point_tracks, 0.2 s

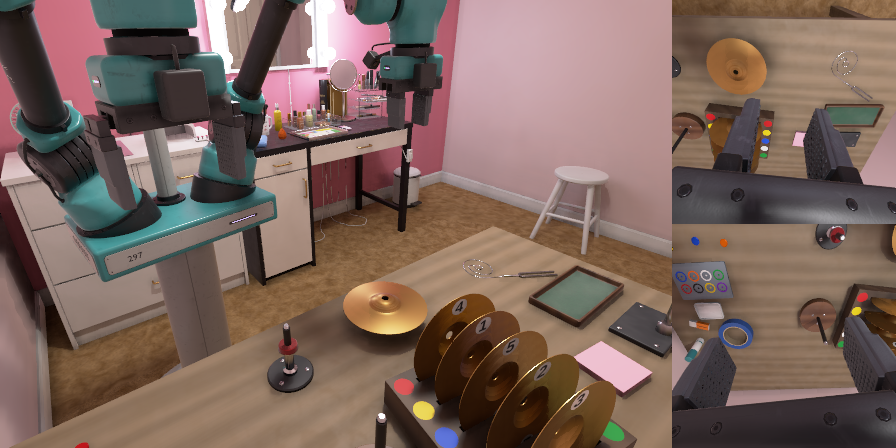R -144 -44 357, 2 90 44, 72 -31 62, 94. L 128 -186 683, 2 90 44, 90 -21 39, 40. Camera 471, -2 -90 -44
0: (150.4, 30.4, 0.305)
1: (113.7, 191.3, 0.322)
2: (234.2, 161.8, 0.392)
10: (411.6, 43.4, 0.630)
11: (421.0, 116.3, 0.695)
12: (392.9, 119.9, 0.671)

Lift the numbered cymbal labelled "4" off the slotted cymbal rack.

0: (150.2, 30.3, 0.305)
1: (113.6, 191.3, 0.322)
2: (234.1, 161.7, 0.392)
10: (416.5, 54.1, 0.612)
11: (424.9, 128.8, 0.670)
12: (398.4, 131.3, 0.658)
